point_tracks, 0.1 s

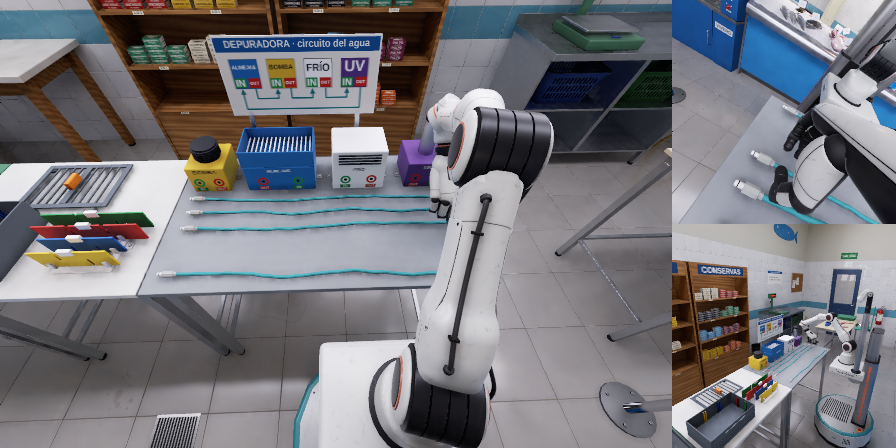R 355 -33 837, 14 57 81, 3 82 -58, 16, tips 24 40 155, 24 93 157, 9 62 105, -14 57 94, -30 55 85. Base. Head -2 52. Camera 688, 0 -62 -79
0: (457.9, 186.0, 0.739)
1: (447.3, 207.8, 0.847)
2: (450.5, 217.0, 0.826)
3: (0.024, 0.040, 0.155)
4: (0.024, 0.093, 0.157)
5: (0.009, 0.062, 0.105)
6: (-0.014, 0.057, 0.094)
7: (-0.030, 0.055, 0.085)
base: (0.000, 0.000, 0.000)
head: (-0.035, 0.907)

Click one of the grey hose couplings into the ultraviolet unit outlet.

0: (456.8, 188.3, 0.748)
1: (446.1, 209.1, 0.856)
2: (449.2, 218.2, 0.836)
3: (0.024, 0.039, 0.154)
4: (0.024, 0.093, 0.156)
7: (-0.030, 0.056, 0.085)
head: (-0.033, 0.908)
